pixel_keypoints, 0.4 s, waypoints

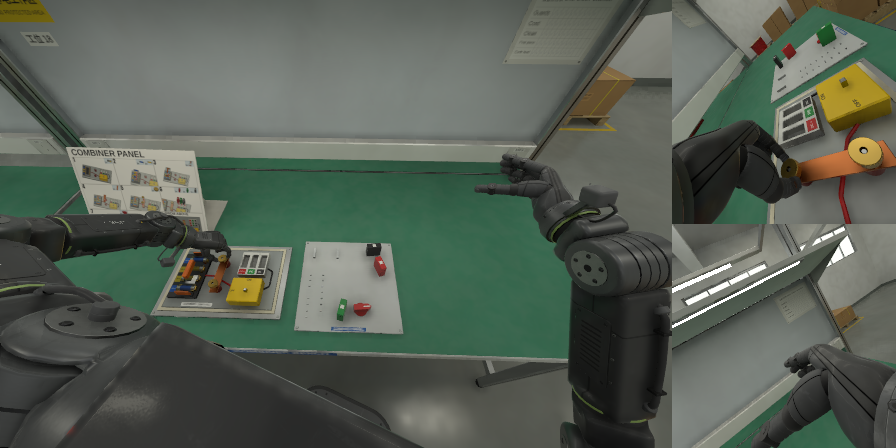R 279 -88 420, -65 -39 65, 72 -59 37, 81, tips 13 -10 103, 18 89 104, 3 90 105, -11 90 102, -24 88 86. L -353 104 742, -1 63 77, -92 29 -25, 12, tips 13 -22 104, 13 -55 106, 6 -38 53, -9 -36 47, -18 -35 42. Base. Camera 1548, 0 -64 -77

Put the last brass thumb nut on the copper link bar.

R748455500643447500670402500 L369511490378549490392543493t501504500i500496500r500500500l500500500
